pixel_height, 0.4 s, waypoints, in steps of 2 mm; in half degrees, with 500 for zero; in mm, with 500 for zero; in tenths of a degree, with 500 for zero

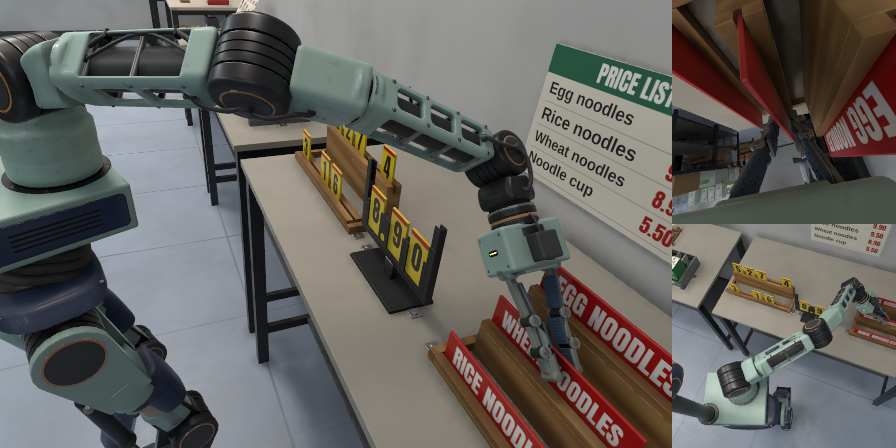R 312 449 390, 26 68 -69, 94 0 35, 20. Base. Camera 1377, 3 54 84, 100 -5 0

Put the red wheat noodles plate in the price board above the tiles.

R557360464500500500480 B500500500
